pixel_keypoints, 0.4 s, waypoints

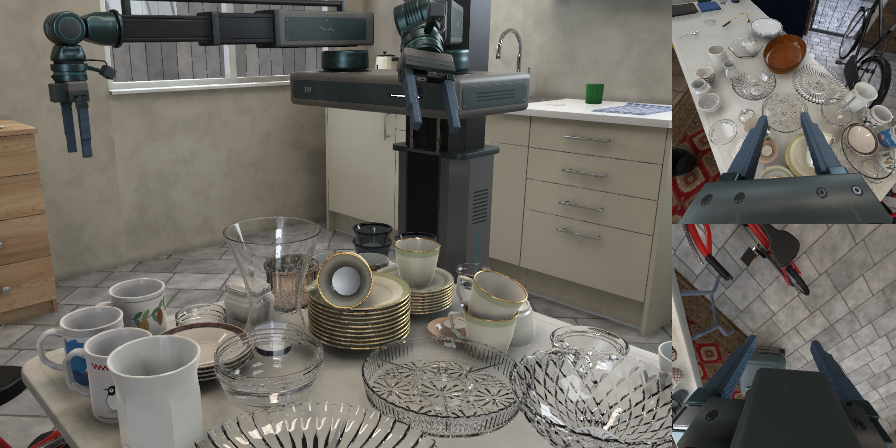R -532 -155 1307, 1 96 27, -65 -20 74, 80. L 147 -149 931, 4 83 -56, -97 -9 -21, 48. Camera 1192, -1 -96 -27

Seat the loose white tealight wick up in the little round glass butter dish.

R237299500253391500236383500 L611264496604347498649345491
